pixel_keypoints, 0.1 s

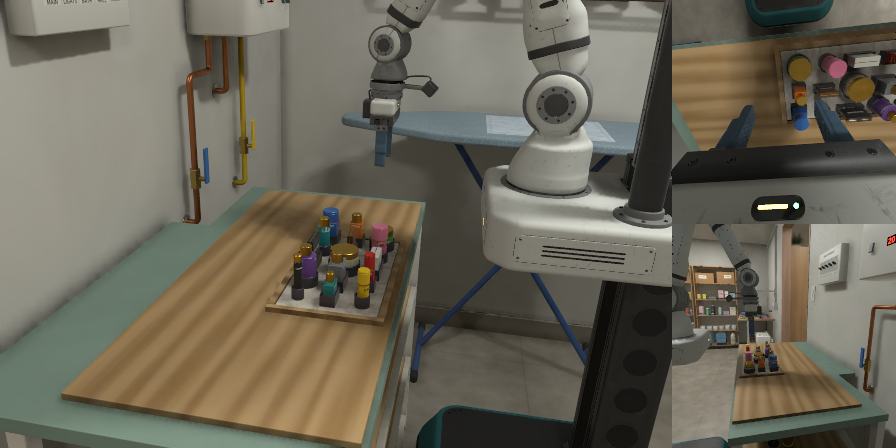R 97 -142 1268, -3 93 36, -21 35 -91, 70. Base. Camera 544, 2 -93 -37

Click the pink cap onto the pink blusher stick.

R553300513552379512546394513 B500500500
